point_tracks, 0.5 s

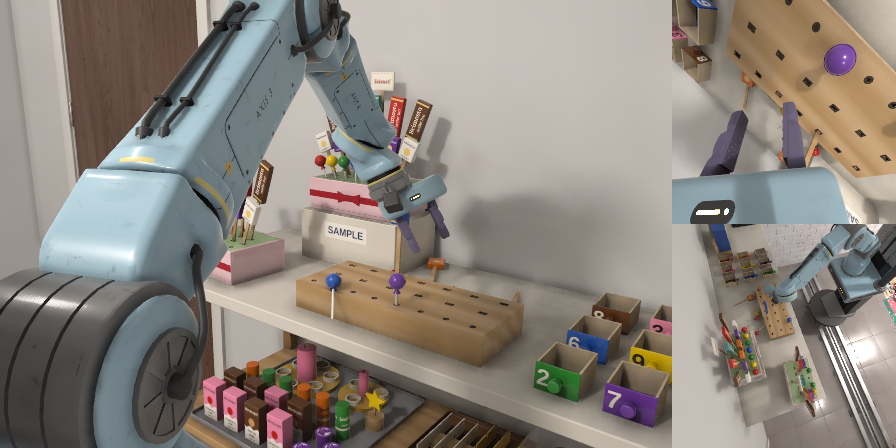R 129 31 917, 44 89 8, -89 44 -5, 41. Base. Camera 391, 1 -97 -25
0: (383.3, 174.7, 0.908)
1: (432.9, 234.0, 0.918)
2: (399.1, 251.0, 0.915)
base: (0.000, 0.000, 0.000)

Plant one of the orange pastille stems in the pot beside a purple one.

0: (484.8, 196.3, 0.914)
1: (506.3, 269.2, 0.928)
2: (468.1, 268.1, 0.950)
